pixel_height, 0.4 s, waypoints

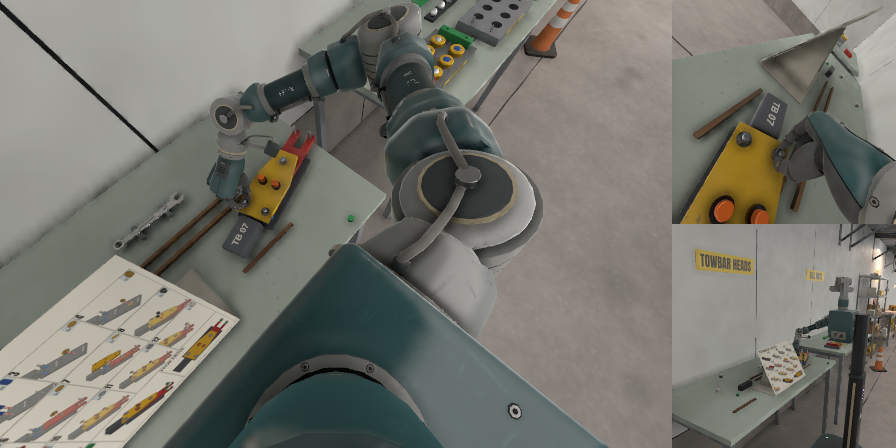R -245 575 287, 1 100 0, -50 0 -87, 3, tips 15 35 124, 16 62 125, 6 45 63, -10 43 56, -22 42 51. Base. Head -49 69. Camera 638, 0 93 36, 100 0 0

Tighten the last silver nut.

R243199063500497500497t501503499i500498499m500500500r500500500l501500500 B500500500 E500500
